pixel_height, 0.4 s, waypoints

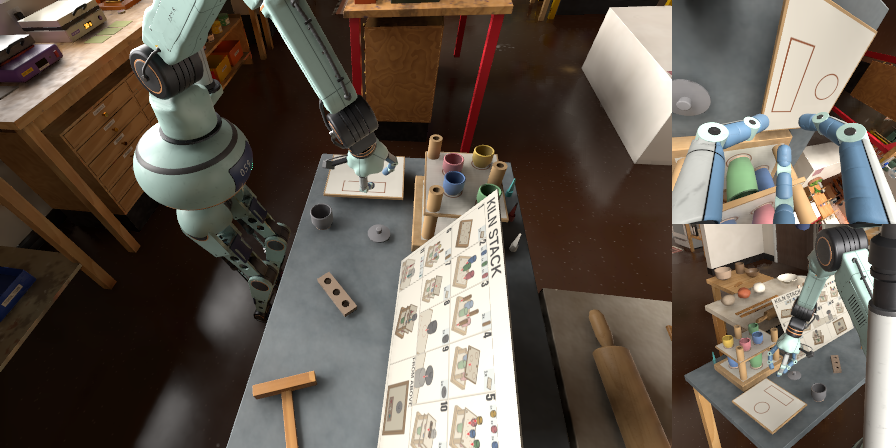R 47 590 661, 19 89 41, 37 -45 81, 40, tips 0 -28 146, 24 14 146, -24 14 146. Base. Camera 705, -7 76 65, 100 9 0

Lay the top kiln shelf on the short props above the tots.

R361189072511446499501t500500500i499500500m500500500 B500500500
